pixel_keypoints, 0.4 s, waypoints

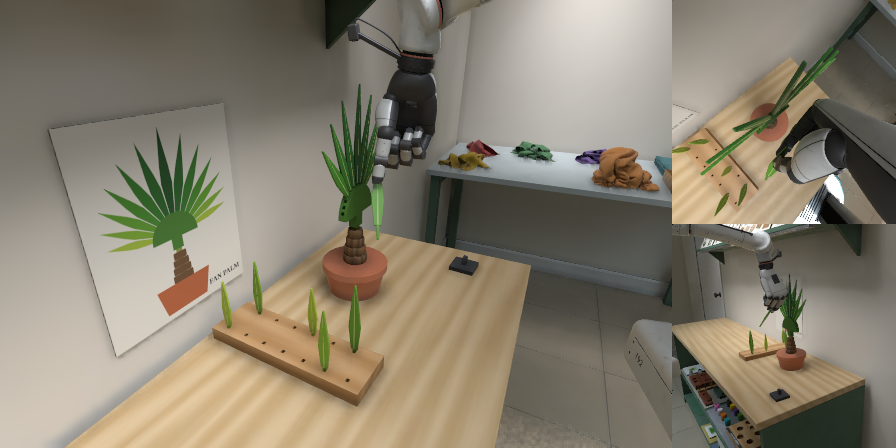R 82 -92 740, -26 96 -13, 16 17 97, 0, tips 21 57 176, 23 76 178, 9 64 90, -15 60 80, -31 59 73. Base. Camera 1315, -1 -91 -40

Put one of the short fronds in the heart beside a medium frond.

R581332647566395625562400621t502516494i503484494m500499500r500500500l501500500 B500500500
